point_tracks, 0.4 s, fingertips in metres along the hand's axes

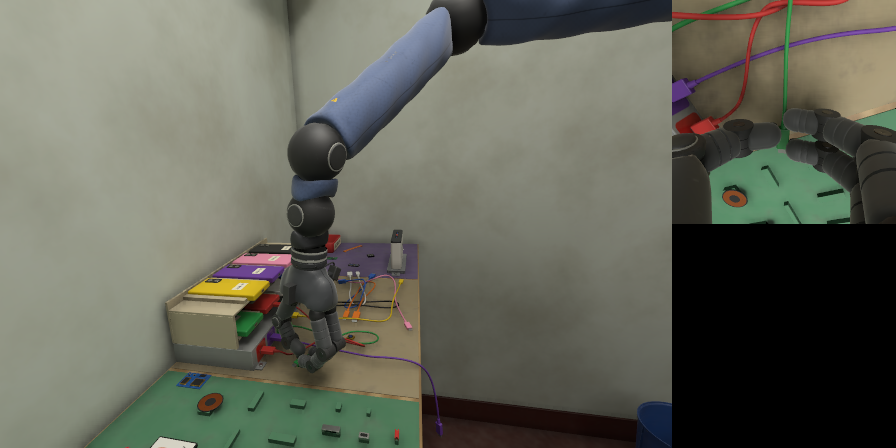R -56 238 589, -6 97 23, 77 19 -61, 2, tips 0 -14 159, 15 8 161, -15 13 160. Base. Camera 1200, -5 -97 -23
0: (306.3, 294.6, 0.562)
1: (299.2, 354.0, 0.596)
2: (308.1, 359.5, 0.582)
3 thumb: (0.000, -0.014, 0.159)
4 index: (0.015, 0.008, 0.161)
5 middle: (-0.015, 0.013, 0.160)
base: (0.000, 0.000, 0.000)

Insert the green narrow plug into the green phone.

0: (305.8, 293.3, 0.561)
1: (299.1, 353.2, 0.594)
2: (307.0, 358.1, 0.582)
3 thumb: (0.000, 0.004, 0.146)
4 index: (0.015, -0.009, 0.150)
5 middle: (-0.015, -0.004, 0.150)
